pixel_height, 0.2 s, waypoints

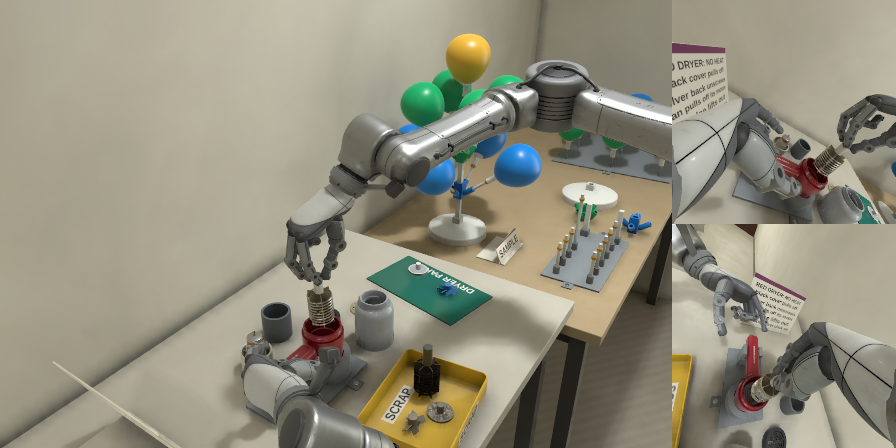R -49 528 832, 0 100 0, -92 0 -40, 4, tips 17 40 134, 25 56 135, 6 64 135, -11 47 60. L -88 584 704, 27 34 90, 96 0 -29, 55, tips 11 -2 134, 16 -100 135, 6 -47 80, -11 -44 71. Base. Camera 735, -2 46 89, 100 4 0

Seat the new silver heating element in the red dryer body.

R321284187503500505496t496512496i500500500m500489495r500500500 L292351151499500500501t500500500i500500500m500500499r500500499 B500500500
